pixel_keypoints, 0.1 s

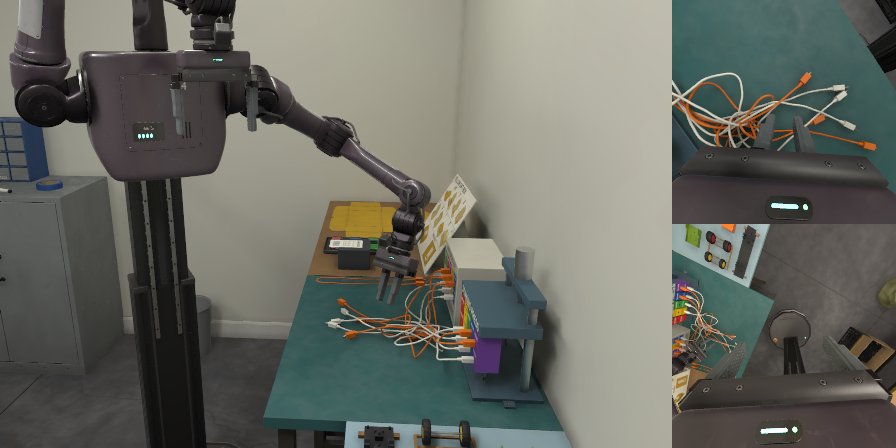R -200 -165 927, -1 96 29, -89 13 -44, 110. L 131 194 1448, -28 96 -1, -73 -20 65, 26. Base. Camera 706, 0 -96 -29

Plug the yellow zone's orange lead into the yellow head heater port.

R377241500418350500343355500 L557554481536613494544623487 B500500500
